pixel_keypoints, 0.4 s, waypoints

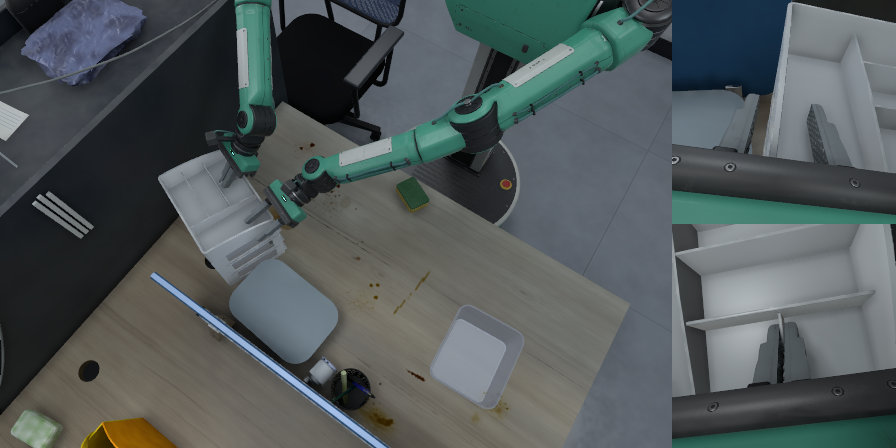R -287 -109 1232, -49 63 60, -56 -76 34, 3. L -198 10 1171, -77 62 13, -55 -76 34, 45. Camera 1311, -2 -39 -92

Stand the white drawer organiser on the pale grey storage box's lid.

R406385499390438500388432498 L456459499417500493421510506
